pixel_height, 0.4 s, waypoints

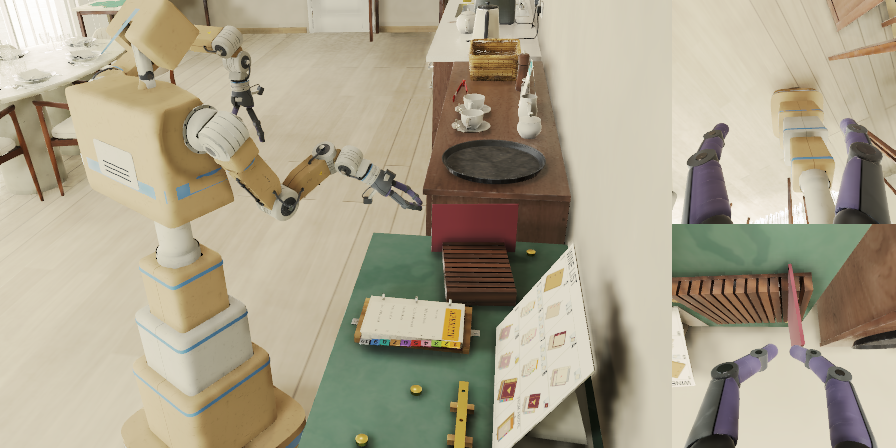R 187 827 1595, 81 58 -8, 15 -6 99, 13, tips 0 -15 146, 0 14 147. L -332 703 1916, 0 100 0, 74 0 -68, 126, tips 0 75 146, 0 -74 147. Base. Camera 1007, -3 48 88, 100 6 0

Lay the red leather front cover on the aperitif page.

R421199182493495506501i500500499 L246132304 B500500500
